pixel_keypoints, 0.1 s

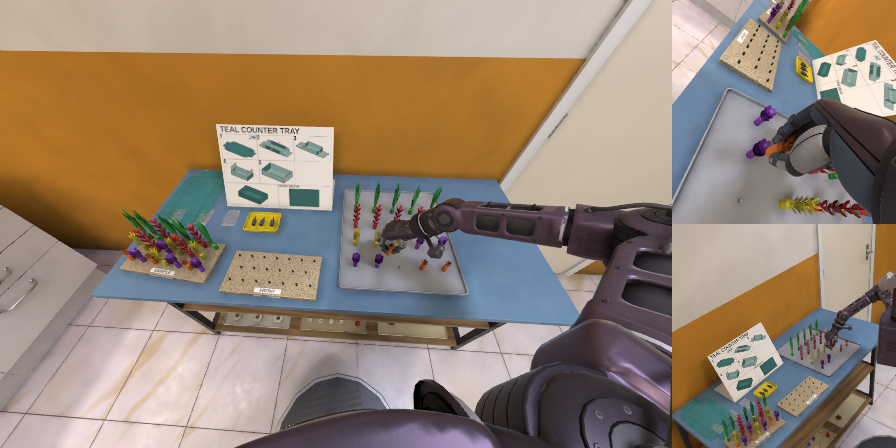R 153 73 632, 0 64 77, -92 -30 26, 8, tips 13 29 104, 20 50 105, 6 50 105, -8 34 48, -18 33 44. Base. Head -12 50. Camera 646, 0 -64 -77

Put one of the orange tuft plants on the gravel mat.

R538494482536537486529534482t501508497i499495498m500497498r500500500l500501499
